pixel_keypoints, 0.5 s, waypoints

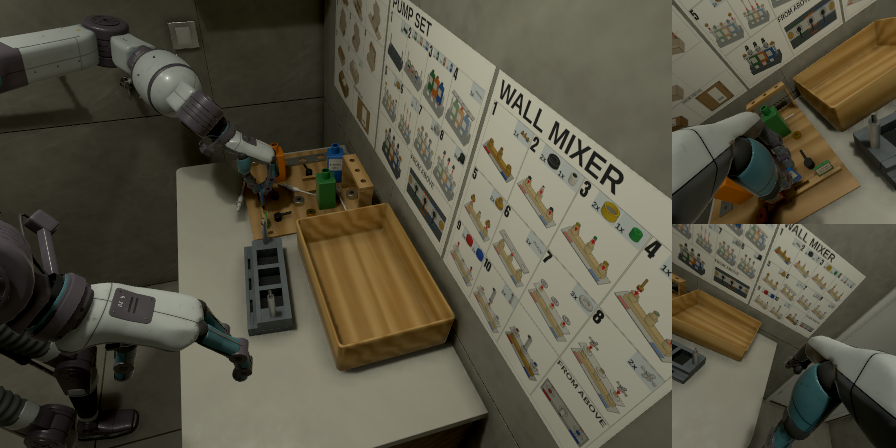R -195 178 533, -2 72 69, 99 -7 10, 119, tips 21 -14 152, 30 130 154, 6 130 154. L -206 -102 1149, -2 73 69, -96 17 -21, 0, tips 21 -48 153, 34 -68 154, 8 -67 155. Camera 1711, 2 -72 -69

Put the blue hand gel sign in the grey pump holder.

R321625501290715500402700500t500500500i500500500m500500500 L413356403415421410422418411t503478491i498510496m499512494
